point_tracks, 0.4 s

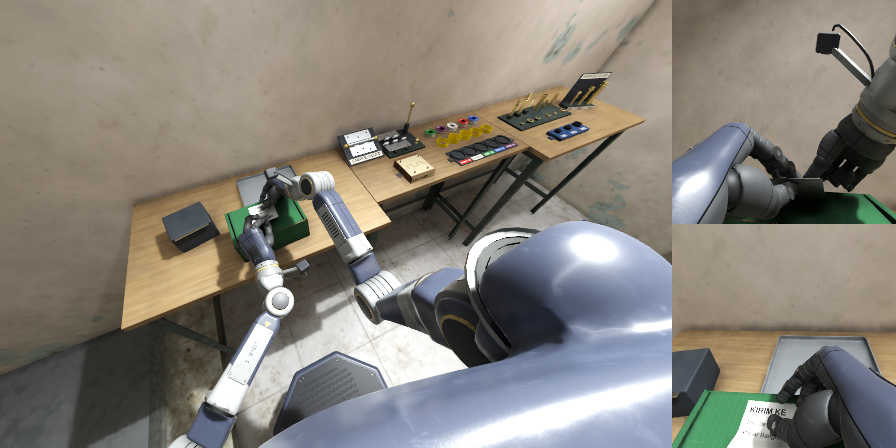R -228 -66 700, -66 59 47, -31 -78 54, 5, tips 15 32 125, 15 61 125, 6 44 74, -10 40 66, -21 39 60. L -203 -8 641, -5 -57 82, 59 65 49, 0, tips 16 -42 124, 25 -50 125, 6 -58 124, -10 -43 56, -22 -42 51. Base. Camera 624, 0 -60 -80
0: (283.1, 175.6, 0.643)
1: (262.7, 205.0, 0.693)
2: (261.6, 199.1, 0.707)
3: (0.015, 0.032, 0.125)
4: (0.015, 0.061, 0.125)
5: (0.006, 0.044, 0.074)
6: (-0.010, 0.040, 0.066)
7: (-0.021, 0.039, 0.060)
10: (253.7, 247.6, 0.542)
11: (266.6, 222.3, 0.646)
12: (261.4, 217.7, 0.636)
13: (0.016, -0.042, 0.124)
14: (0.025, -0.050, 0.125)
15: (0.006, -0.058, 0.124)
16: (-0.010, -0.043, 0.056)
17: (-0.022, -0.042, 0.051)
base: (0.000, 0.000, 0.000)

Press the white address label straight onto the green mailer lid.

0: (282.3, 178.0, 0.648)
1: (262.0, 207.0, 0.698)
2: (261.0, 201.1, 0.711)
5: (0.007, 0.044, 0.074)
6: (-0.010, 0.041, 0.066)
10: (253.6, 247.7, 0.542)
11: (266.5, 222.4, 0.646)
12: (261.3, 217.8, 0.636)
13: (0.019, -0.054, 0.119)
14: (0.022, -0.042, 0.122)
15: (0.006, -0.055, 0.123)
